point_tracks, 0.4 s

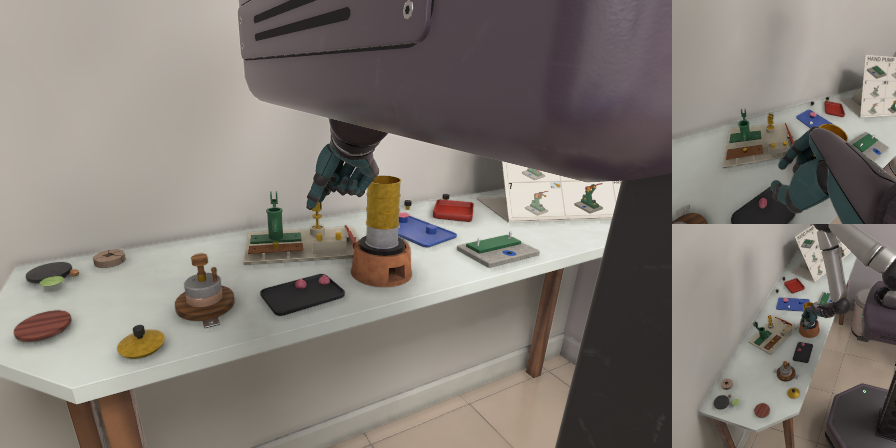R -27 -41 637, -46 73 50, 39 -34 85, 9, tips 15 28 124, 16 60 124, 6 43 73, -10 40 65, -21 39 59. Base. Camera 352, 0 -93 -36
0: (354.8, 131.5, 0.577)
1: (313.4, 199.4, 0.625)
2: (321.3, 194.1, 0.650)
3: (0.015, 0.028, 0.124)
4: (0.016, 0.060, 0.124)
5: (0.006, 0.043, 0.073)
6: (-0.010, 0.040, 0.065)
7: (-0.021, 0.039, 0.059)
base: (0.000, 0.000, 0.000)

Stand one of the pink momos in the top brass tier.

0: (345.2, 194.4, 0.602)
1: (307.4, 254.7, 0.652)
2: (315.6, 247.7, 0.676)
3: (0.015, 0.029, 0.125)
4: (0.016, 0.064, 0.126)
5: (0.006, 0.043, 0.074)
6: (-0.010, 0.040, 0.066)
7: (-0.021, 0.039, 0.060)
